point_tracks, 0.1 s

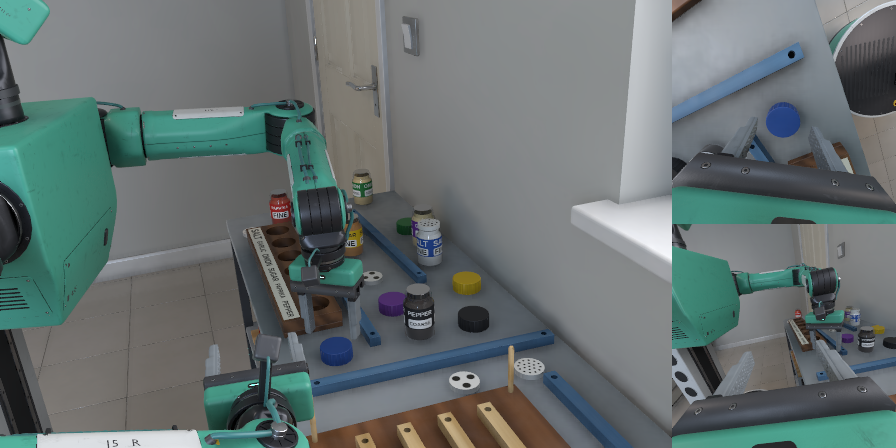R -99 153 801, -17 -36 92, 98 -14 12, 84. L -6 172 1100, 9 92 38, -93 -6 37, 70. Base. Camera 639, -9 -92 -38
0: (259.4, 410.7, 0.691)
1: (210.0, 356.4, 0.795)
2: (295.9, 342.6, 0.808)
10: (323.9, 261.5, 1.054)
11: (306.5, 323.3, 1.116)
12: (356.6, 329.7, 1.083)
base: (0.000, 0.000, 0.000)

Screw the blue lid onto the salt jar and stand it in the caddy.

0: (259.8, 410.3, 0.691)
1: (210.3, 356.3, 0.795)
2: (296.2, 342.4, 0.808)
10: (326.3, 270.1, 1.065)
11: (308.8, 330.8, 1.128)
12: (358.5, 337.4, 1.094)
